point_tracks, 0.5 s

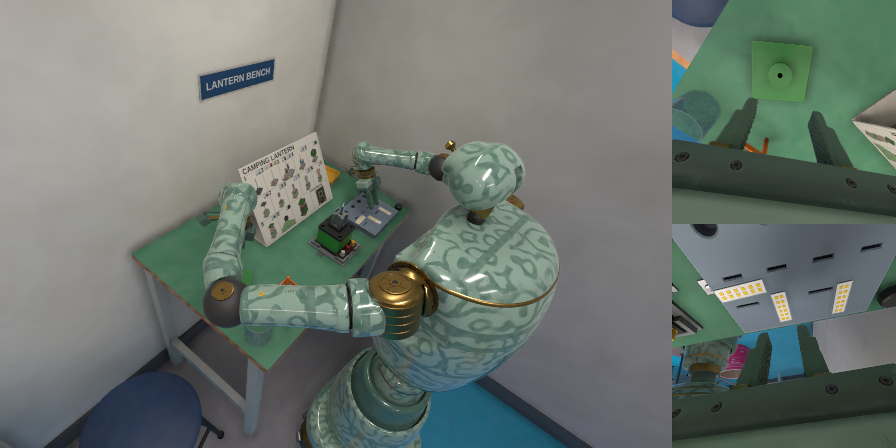R 150 -79 1359, 24 86 45, 52 -50 69, 30. L -282 85 981, -20 71 67, 6 -68 73, 58. Base. Camera 923, 20 -71 -67
0: (366.5, 175.4, 1.305)
1: (369.7, 206.1, 1.342)
2: (375.3, 200.2, 1.376)
10: (237.1, 222.8, 0.900)
11: (240.7, 242.6, 1.010)
12: (233.2, 262.8, 0.952)
base: (0.000, 0.000, 0.000)

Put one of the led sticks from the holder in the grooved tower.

0: (363.2, 182.1, 1.331)
1: (368.6, 212.1, 1.361)
2: (374.2, 206.2, 1.396)
10: (237.1, 222.8, 0.900)
11: (240.7, 242.7, 1.009)
12: (233.1, 262.8, 0.952)
